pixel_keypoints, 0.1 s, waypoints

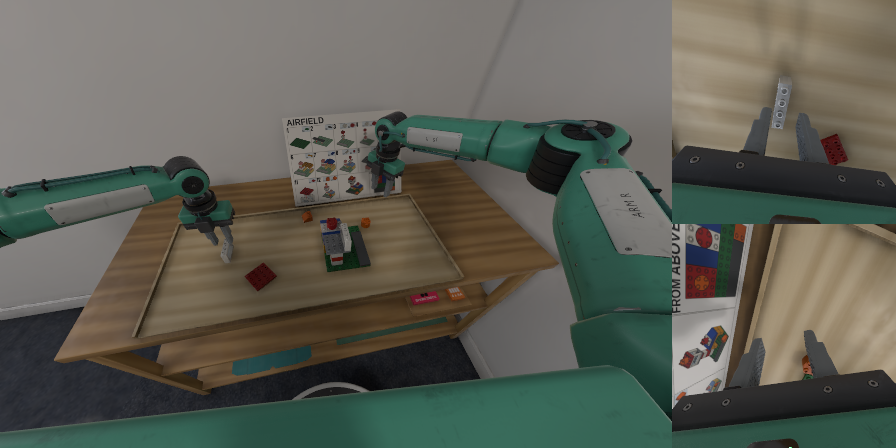R 152 -118 762, 0 69 73, 63 57 -53, 46. L -320 44 630, 0 69 72, 99 -11 11, 29. Base. Camera 567, 0 -69 -73

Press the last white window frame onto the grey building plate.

R550399500536440500551454501 L368475503394521503376524503 B501499500
